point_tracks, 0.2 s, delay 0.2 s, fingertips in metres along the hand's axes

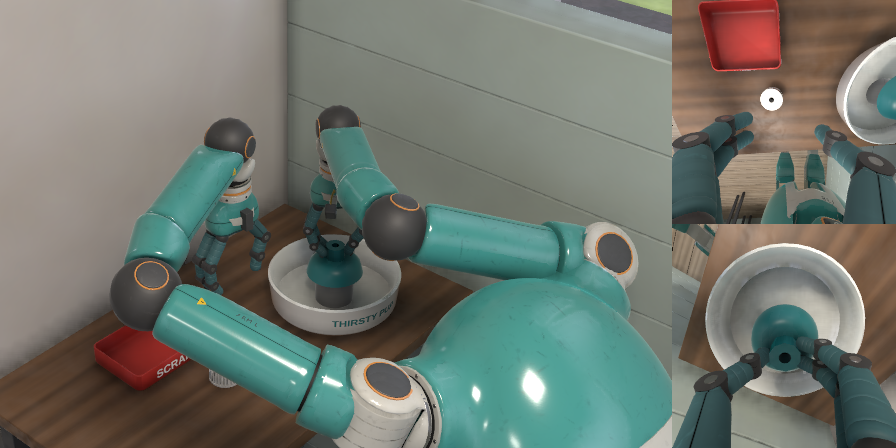R 0 38 1952, -2 83 55, -100 -6 7, 26, tips 0 -23 146, 12 21 147, -12 21 147. L -159 77 1755, -2 83 55, 72 -37 59, 68, tips 0 43 146, 12 -42 147, -12 -42 147. Camera 1228, 2 -83 -55
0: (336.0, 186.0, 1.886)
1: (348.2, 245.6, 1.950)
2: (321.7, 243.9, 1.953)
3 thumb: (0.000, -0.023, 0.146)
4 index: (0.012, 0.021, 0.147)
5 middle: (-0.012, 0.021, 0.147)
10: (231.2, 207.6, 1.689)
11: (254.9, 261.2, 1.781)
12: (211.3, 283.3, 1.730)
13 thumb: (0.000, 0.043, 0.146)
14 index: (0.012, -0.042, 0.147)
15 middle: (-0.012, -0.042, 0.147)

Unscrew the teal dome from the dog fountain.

0: (335.4, 185.5, 1.885)
1: (342.6, 244.5, 1.951)
2: (326.2, 244.1, 1.951)
3 thumb: (0.000, 0.001, 0.135)
4 index: (0.012, 0.004, 0.140)
5 middle: (-0.012, 0.005, 0.140)
10: (231.1, 207.7, 1.689)
11: (254.9, 261.2, 1.781)
12: (211.1, 283.4, 1.730)
